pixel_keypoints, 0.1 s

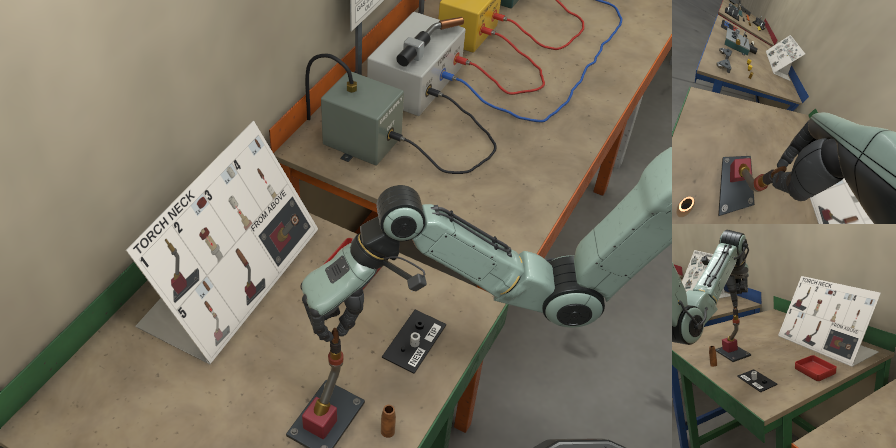R -2 184 1472, 2 68 74, -94 27 -22, 0, tips 19 44 149, 21 69 150, 8 54 76, -13 52 67. Camera 1434, -2 -68 -73

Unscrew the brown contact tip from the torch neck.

R496592499502653500493662497t502516495i502485495m500499500r500500500
